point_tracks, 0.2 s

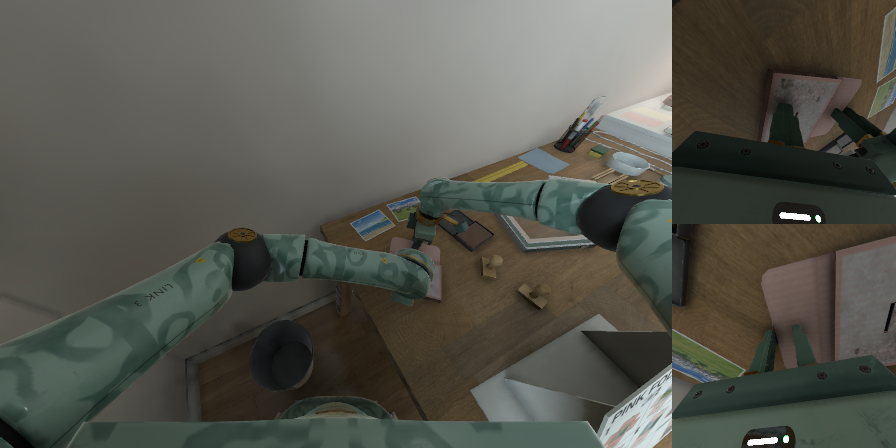R 251 56 702, 3 61 79, -28 76 -58, 25. L 181 154 604, 22 30 93, 25 -94 24, 0. Base. Head 0 50. Camera 589, 0 -64 -77
0: (426.3, 216.7, 0.608)
1: (415.4, 235.3, 0.715)
2: (414.4, 246.9, 0.689)
10: (405.1, 276.6, 0.492)
11: (402.8, 276.5, 0.606)
12: (401.4, 283.9, 0.601)
base: (0.000, 0.000, 0.000)
head: (-0.001, 0.873)

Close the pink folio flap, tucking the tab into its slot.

0: (425.6, 218.6, 0.606)
1: (415.0, 236.8, 0.714)
2: (414.0, 246.8, 0.692)
10: (404.3, 276.4, 0.496)
11: (402.2, 276.2, 0.610)
12: (400.8, 283.6, 0.605)
